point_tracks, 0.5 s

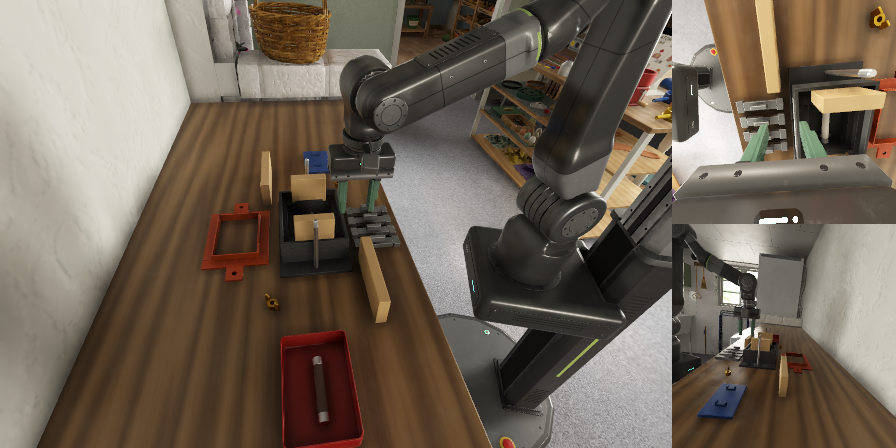R 40 -38 647, -4 75 67, -99 7 -13, 44. Base. Camera 502, 3 -75 -67
0: (361.0, 148.3, 0.567)
1: (371.4, 202.6, 0.651)
2: (339.2, 204.6, 0.643)
base: (0.000, 0.000, 0.000)

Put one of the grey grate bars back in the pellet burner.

0: (386.7, 174.9, 0.592)
1: (393.8, 224.1, 0.676)
2: (363.0, 226.3, 0.667)
